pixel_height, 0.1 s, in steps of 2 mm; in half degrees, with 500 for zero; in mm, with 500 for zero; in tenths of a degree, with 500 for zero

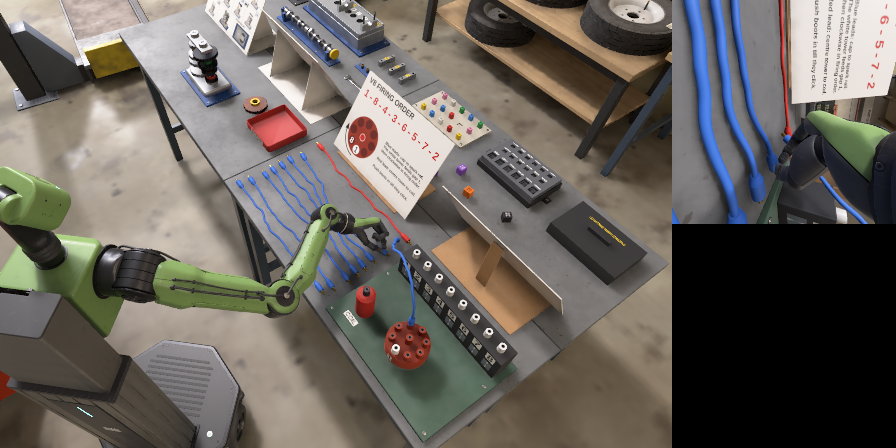R 146 1266 821, 58 63 -52, 67 0 74, 0, tips 16 39 122, 17 56 123, 6 44 73, -10 40 65. Base. Camera 2113, 0 81 58, 100 0 0

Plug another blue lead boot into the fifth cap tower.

R381248420500499500511t499490503i498510503m500500501r500500501 B500500500
